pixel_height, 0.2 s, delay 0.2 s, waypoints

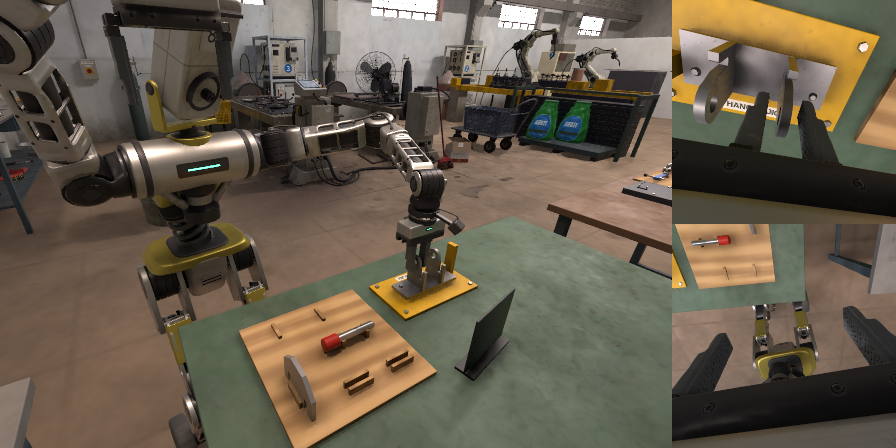R -202 44 479, 0 100 0, -78 0 -63, 110. L 204 451 703, 0 100 0, -85 0 -52, 30. Base. Camera 534, 1 44 90, 100 -2 0

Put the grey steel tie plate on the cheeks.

R182092490 L416256104500500498500 B499500500
